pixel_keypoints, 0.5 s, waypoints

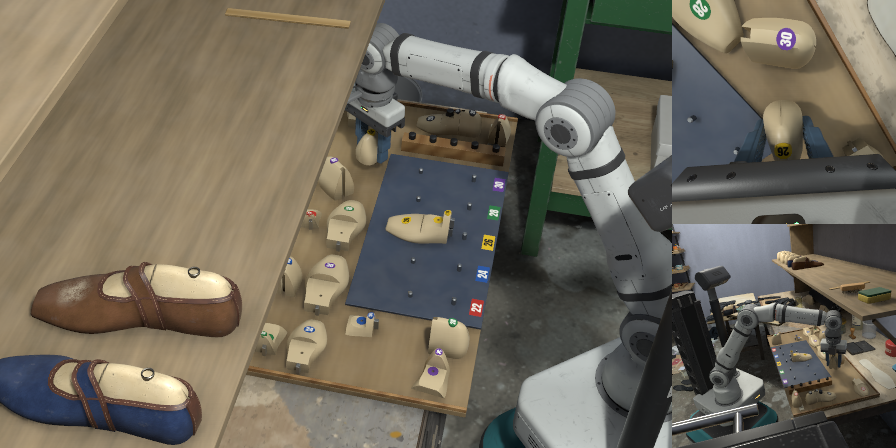R 68 -139 1912, -1 71 70, -69 -51 51, 42. Base. Camera 1293, 0 -72 -70

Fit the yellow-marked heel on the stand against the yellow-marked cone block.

R574338465585416475556416458
